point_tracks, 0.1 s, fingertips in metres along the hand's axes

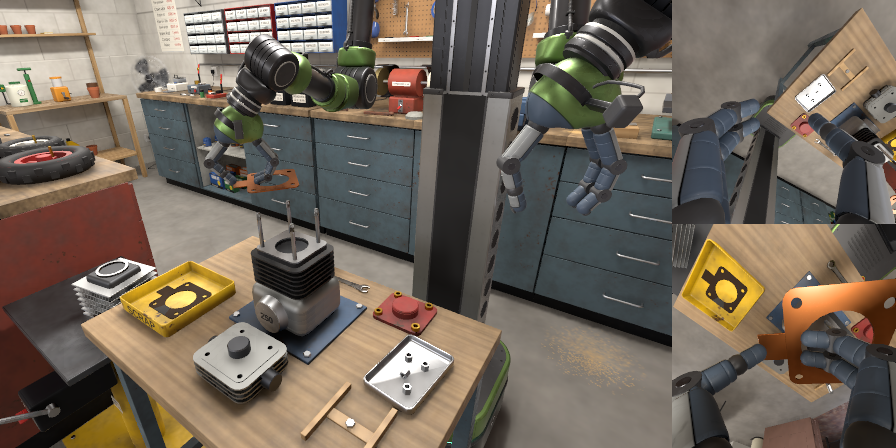R -181 -80 780, 1 90 44, 98 -10 18, 33, tips 0 -26 129, 12 24 130, -12 24 130. L 254 -30 459, 4 90 44, -100 2 4, 54, tips 0 36 146, 12 -35 146, -12 -34 146. Base. Camera 549, -4 -90 -44
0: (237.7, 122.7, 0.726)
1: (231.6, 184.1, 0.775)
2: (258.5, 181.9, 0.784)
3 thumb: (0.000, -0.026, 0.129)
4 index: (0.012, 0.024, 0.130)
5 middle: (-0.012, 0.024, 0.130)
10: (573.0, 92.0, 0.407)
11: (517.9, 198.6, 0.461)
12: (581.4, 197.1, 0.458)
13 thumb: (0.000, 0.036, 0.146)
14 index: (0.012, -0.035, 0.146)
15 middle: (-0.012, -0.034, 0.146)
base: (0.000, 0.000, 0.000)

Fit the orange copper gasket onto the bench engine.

0: (246.5, 127.8, 0.676)
1: (243.6, 194.3, 0.719)
2: (263.1, 190.2, 0.737)
3 thumb: (0.000, -0.012, 0.123)
4 index: (0.012, 0.014, 0.125)
5 middle: (-0.012, 0.013, 0.125)
10: (573.1, 92.0, 0.407)
11: (518.0, 198.6, 0.461)
12: (581.3, 197.2, 0.458)
